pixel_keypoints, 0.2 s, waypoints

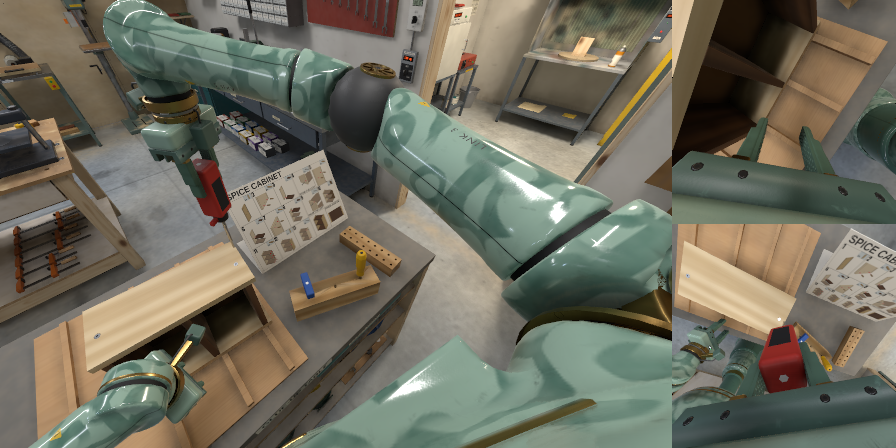R -236 -76 471, 0 72 70, 23 -68 70, 42. L -297 308 516, -18 41 89, 78 62 -13, 45. Base. Head -30 45. Camera 1628, 0 -71 -71

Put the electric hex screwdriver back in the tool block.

R342338495367442526373431467 L327741498363745498341711498 B498484442 E501500
